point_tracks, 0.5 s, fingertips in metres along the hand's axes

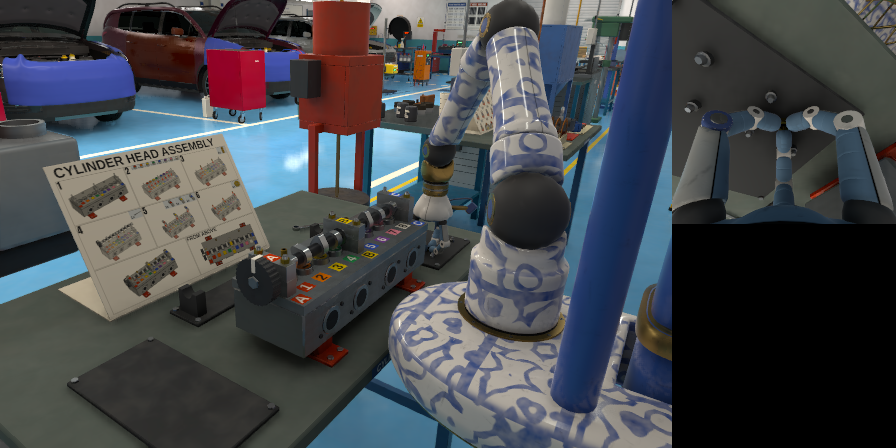R 228 66 1208, -2 93 36, -53 30 -79, 8, tips 0 -13 131, 10 6 131, -10 6 131. Base. Camera 507, 2 -93 -37
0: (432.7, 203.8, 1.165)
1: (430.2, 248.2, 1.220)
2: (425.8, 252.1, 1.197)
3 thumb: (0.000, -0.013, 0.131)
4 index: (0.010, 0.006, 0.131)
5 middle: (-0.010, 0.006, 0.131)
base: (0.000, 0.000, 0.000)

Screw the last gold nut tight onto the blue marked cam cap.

0: (434.5, 170.1, 1.133)
1: (430.3, 217.5, 1.185)
2: (428.8, 220.3, 1.168)
3 thumb: (0.000, -0.009, 0.129)
4 index: (0.004, 0.002, 0.127)
5 middle: (-0.004, 0.002, 0.127)
